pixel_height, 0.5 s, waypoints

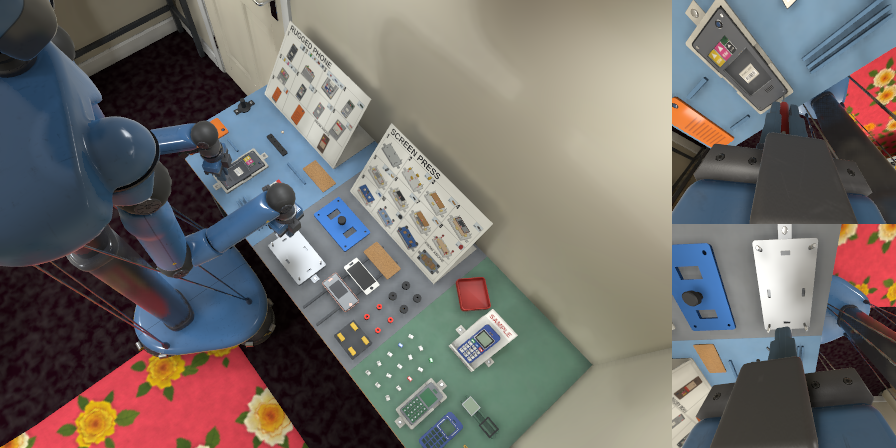R -140 1271 530, 0 100 -1, -68 -1 -73, 0. L -368 1307 746, 0 100 0, -17 0 -99, 13. Base. Camera 1407, 0 92 40, 100 0 0

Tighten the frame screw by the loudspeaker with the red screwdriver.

R288231135500500500501 L221173100500369500487 B500500500
